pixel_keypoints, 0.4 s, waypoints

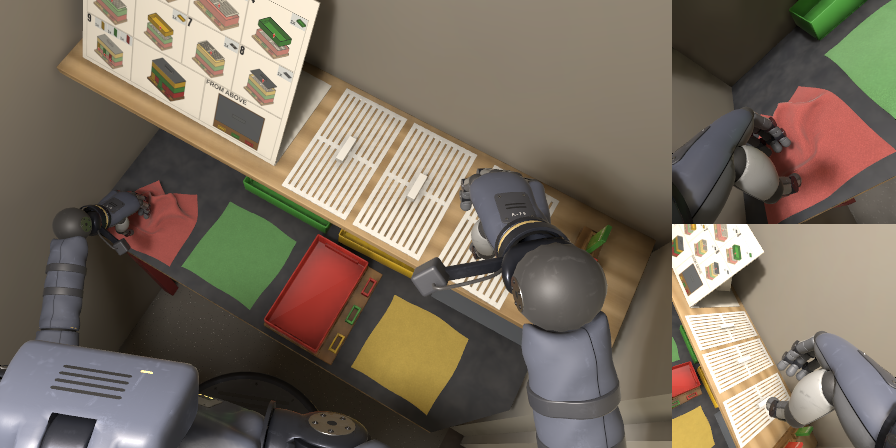R 164 1 714, 1 25 97, -6 -97 25, 37, tips 15 21 124, 21 73 126, 4 73 125, -12 74 122, -27 76 109. L -471 -3 1430, -3 36 93, -51 80 -32, 37, tips 15 -21 124, 21 -73 126, 4 -73 126, -13 -73 122, -28 -75 109. Base. Camera 2115, 3 -35 -94

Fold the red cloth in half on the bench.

R633555617598599604588540591t500500500i500500500m500500500r500500500l500500500 L287467500293513499310480501t500500500i500500500m500500500r500500500l500500500
